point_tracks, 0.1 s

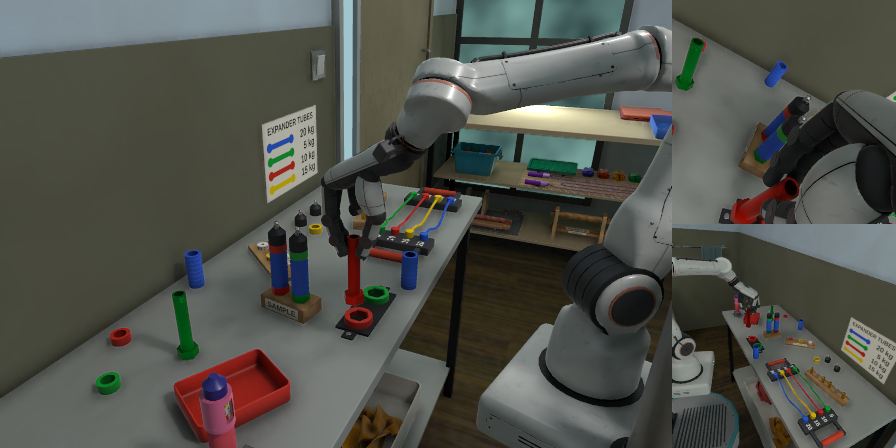R 29 36 841, 1 92 40, -77 -25 59, 12, tips 22 48 176, 34 79 178, 9 83 178, -14 61 79, -31 59 73. Base. Camera 567, -1 -91 -41
0: (352.5, 176.7, 0.793)
1: (359.9, 247.0, 0.831)
2: (345.1, 241.8, 0.850)
3: (0.022, 0.048, 0.176)
4: (0.034, 0.079, 0.178)
5: (0.009, 0.083, 0.178)
6: (-0.014, 0.061, 0.079)
7: (-0.031, 0.059, 0.073)
base: (0.000, 0.000, 0.000)

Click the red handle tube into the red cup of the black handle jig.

0: (357.1, 180.6, 0.827)
1: (361.3, 246.8, 0.870)
2: (353.0, 243.3, 0.883)
3: (0.024, 0.057, 0.173)
4: (0.033, 0.073, 0.176)
5: (0.009, 0.079, 0.176)
6: (-0.014, 0.062, 0.079)
